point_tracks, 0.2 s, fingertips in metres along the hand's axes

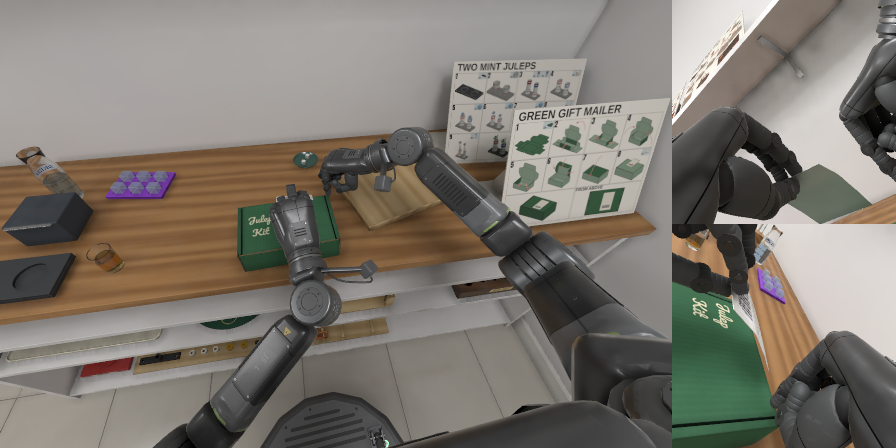R -15 -80 665, -29 53 80, -90 -44 -3, 0, tips 21 44 80, 17 48 124, 6 43 74, -10 40 66, -22 39 60. L -82 -48 566, -28 -41 87, 11 88 45, 0, tips 15 -40 124, 24 -51 125, 6 -54 125, -10 -41 59, -21 -41 53. Base. Head -12 48. Camera 1385, 1 -64 -77
0: (344.7, 153.5, 0.570)
1: (332.6, 191.8, 0.666)
2: (325.1, 188.1, 0.665)
3 thumb: (0.021, 0.044, 0.080)
4 index: (0.017, 0.048, 0.124)
5 middle: (0.006, 0.043, 0.074)
6 ring: (-0.010, 0.040, 0.066)
7 little: (-0.022, 0.039, 0.060)
10: (306.0, 223.8, 0.462)
11: (296.0, 204.1, 0.571)
12: (294.3, 195.2, 0.562)
13 thumb: (0.015, -0.040, 0.124)
14 index: (0.024, -0.051, 0.125)
15 middle: (0.006, -0.054, 0.125)
16 ring: (-0.010, -0.041, 0.059)
17 little: (-0.021, -0.041, 0.053)
base: (0.000, 0.000, 0.000)
head: (-0.207, 0.839)

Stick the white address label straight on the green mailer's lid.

0: (344.9, 153.5, 0.570)
1: (332.7, 191.8, 0.666)
2: (325.3, 188.1, 0.665)
3 thumb: (0.021, 0.044, 0.081)
5 middle: (0.006, 0.043, 0.075)
10: (311.2, 222.4, 0.464)
11: (297.2, 203.9, 0.572)
12: (295.3, 194.9, 0.562)
13 thumb: (0.016, -0.045, 0.122)
14 index: (0.023, -0.049, 0.124)
15 middle: (0.006, -0.053, 0.124)
16 ring: (-0.010, -0.041, 0.060)
17 little: (-0.021, -0.041, 0.054)
